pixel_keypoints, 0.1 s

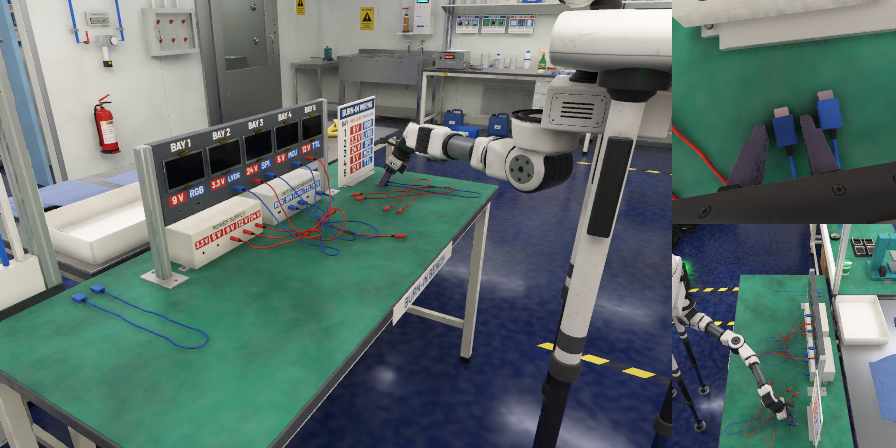R 175 -154 1801, -44 72 54, 39 -38 84, 34. Base. Camera 587, -1 -92 -39

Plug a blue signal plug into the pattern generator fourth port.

R562399500544438506547435495 B500500500
